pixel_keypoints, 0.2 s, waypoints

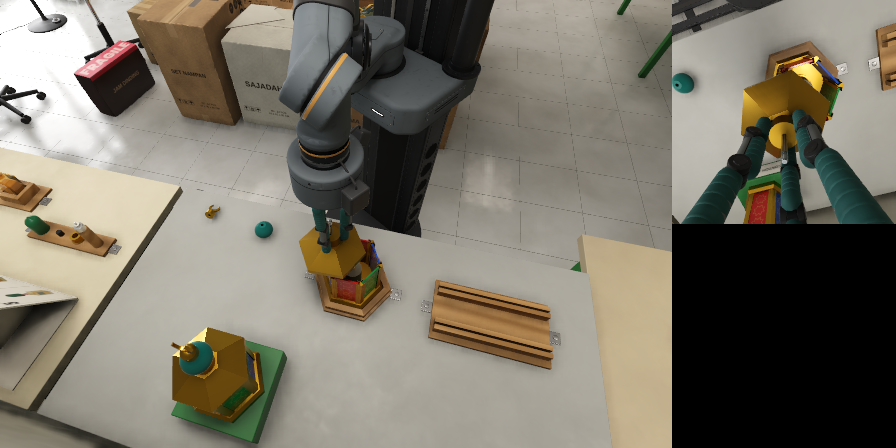R -9 20 615, 3 56 83, 99 -15 7, 30. Base. Camera 718, -2 -56 -83

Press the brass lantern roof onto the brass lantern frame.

R512454508506519510518516505
